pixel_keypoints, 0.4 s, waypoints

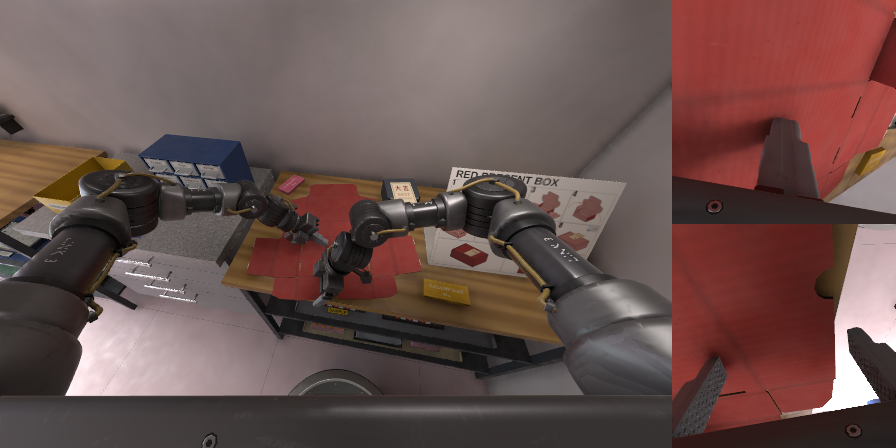R -51 177 652, -42 57 71, 1 79 -62, 98. L -40 61 749, 69 48 54, 72 -44 -53, 0. Base. Head 0 50. Camera 628, 0 -64 -76

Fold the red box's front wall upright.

R499561512482563505482615514 L460502508489527508485530508 B500500500
